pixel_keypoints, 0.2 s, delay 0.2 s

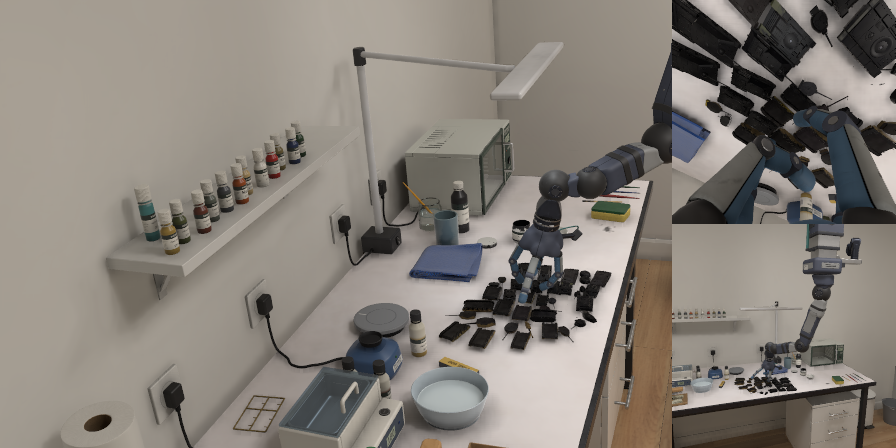R 464 135 1878, -9 87 48, -42 40 -81, 70, tips 0 28 101, 26 0 147, 0 114 129, -26 0 146. Base. Camera 1731, -13 -91 -40

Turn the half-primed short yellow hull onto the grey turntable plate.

R704518501698572499691596502i501500500m500501499r500500500 B500500500
